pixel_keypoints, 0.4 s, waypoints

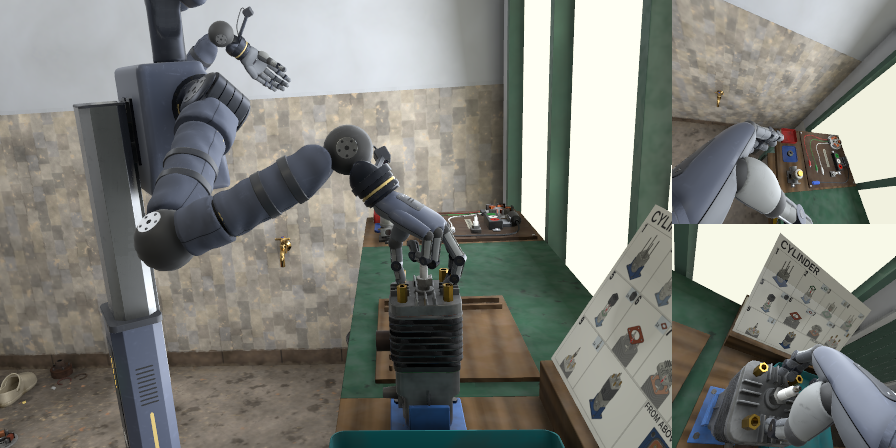R 133 79 897, 7 96 26, 93 4 -38, 57, tips 14 10 124, 24 82 126, 6 83 125, -10 40 62, -22 39 57. L -156 -453 1814, 85 52 -4, -1 -6 -100, 96, tips 15 12 123, 21 -106 124, 4 -106 125, -13 -107 122, -28 -104 102. Base. Camera 576, -7 -96 -26

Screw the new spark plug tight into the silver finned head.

R584459499560572500613577498t500499500i500502500m500502500r500500504l500500503 L415247500 B500500500
